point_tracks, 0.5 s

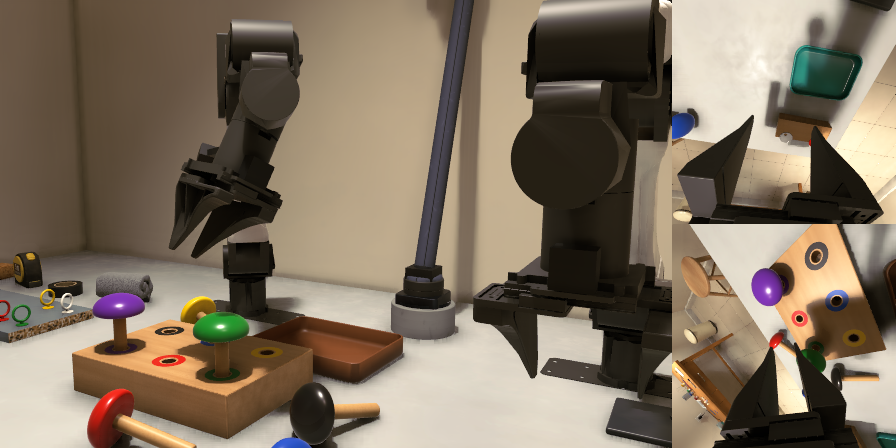R -172 23 721, -38 92 -10, 71 36 61, 27. L 194 115 486, 0 99 15, 87 7 -49, 75. Camera 307, 0 -99 -14
0: (226.6, 148.6, 0.734)
1: (167.9, 236.3, 0.707)
2: (202.7, 250.0, 0.736)
10: (594.1, 218.0, 0.468)
11: (653.1, 383.5, 0.462)
12: (522.5, 360.1, 0.509)

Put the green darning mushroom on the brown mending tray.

0: (287.0, 166.2, 0.726)
1: (224.3, 249.7, 0.685)
2: (242.2, 261.7, 0.727)
